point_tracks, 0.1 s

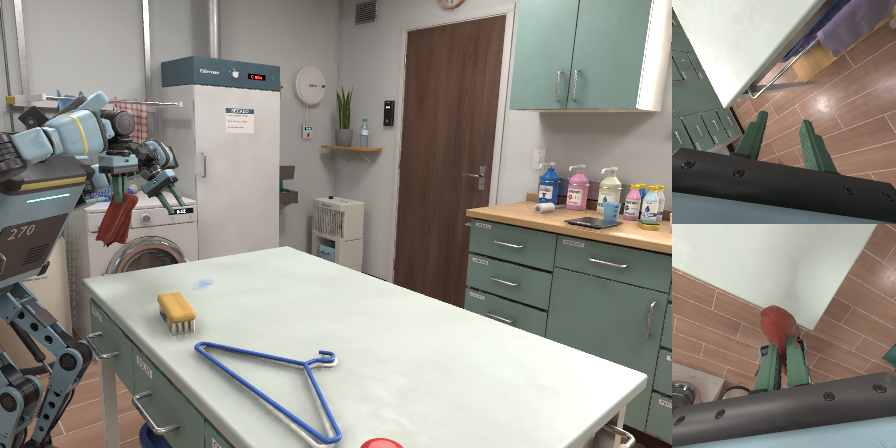R -610 -73 1367, -4 98 19, -20 18 -96, 8. L -556 -59 1680, 54 84 6, -82 51 27, 40. Base. Camera 1300, 3 -98 -20
0: (117.5, 154.5, 1.344)
1: (122.5, 196.6, 1.381)
2: (116.3, 197.9, 1.353)
10: (155.5, 176.7, 1.672)
11: (168.8, 210.3, 1.688)
12: (181.4, 201.4, 1.671)
base: (0.000, 0.000, 0.000)

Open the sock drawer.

0: (117.6, 154.6, 1.344)
1: (122.7, 196.7, 1.381)
2: (116.3, 198.0, 1.353)
10: (155.6, 176.8, 1.672)
11: (168.9, 210.4, 1.687)
12: (181.4, 201.5, 1.671)
base: (0.000, 0.014, -0.019)
